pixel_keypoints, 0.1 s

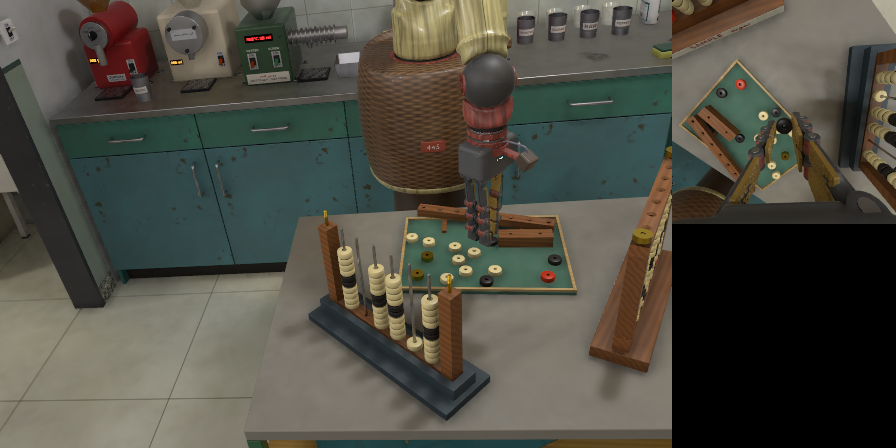R 271 7 1070, 13 82 55, -76 44 -48, 24. Base. Camera 781, -12 -83 -54

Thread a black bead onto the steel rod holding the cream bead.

R633414459641497460626512462 B500500500
